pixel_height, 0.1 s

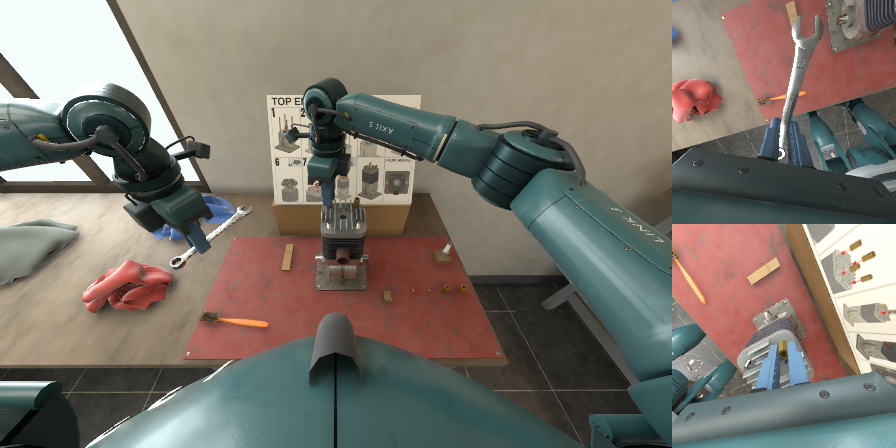R -17 336 411, 0 100 1, 29 -1 96, 12. L -240 303 248, -1 100 1, 86 1 -51, 12. Base. Head 0 46. Camera 592, 0 72 70, 100 0 0

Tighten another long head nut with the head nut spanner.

R328197254500500500488 L197242289500500500488 B500500500
